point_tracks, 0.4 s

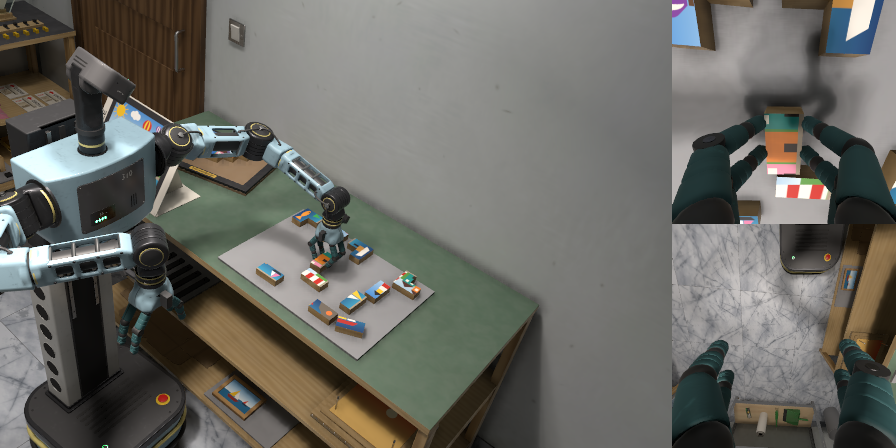R -386 216 1318, -15 79 60, 56 -43 71, 112, tips 19 -66 131, 19 66 131, -19 66 131, -19 -66 131. L -33 105 1966, -15 79 59, 78 46 -42, 34, tips 19 25 131, 19 -25 131, -19 -26 131, -19 25 131. Base. Camera 1301, 15 -79 -59
0: (150.0, 283.8, 1.246)
1: (126.7, 343.2, 1.271)
2: (174.8, 309.0, 1.364)
3: (0.019, -0.066, 0.131)
4: (0.019, 0.066, 0.131)
5: (-0.019, 0.066, 0.131)
6: (-0.019, -0.066, 0.131)
10: (329.8, 226.2, 1.895)
11: (331.1, 260.5, 1.955)
12: (317.7, 252.2, 1.978)
13: (0.019, 0.025, 0.131)
14: (0.019, -0.025, 0.131)
15: (-0.019, -0.026, 0.131)
16: (-0.019, 0.025, 0.131)
base: (0.000, 0.000, 0.000)

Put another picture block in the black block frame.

0: (149.8, 283.7, 1.246)
1: (126.6, 343.2, 1.271)
2: (174.7, 309.0, 1.364)
10: (325.6, 212.6, 1.894)
11: (325.0, 246.4, 1.956)
12: (315.8, 240.1, 1.974)
13: (0.019, 0.016, 0.128)
14: (0.019, -0.010, 0.126)
15: (-0.019, -0.012, 0.127)
16: (-0.019, 0.012, 0.127)
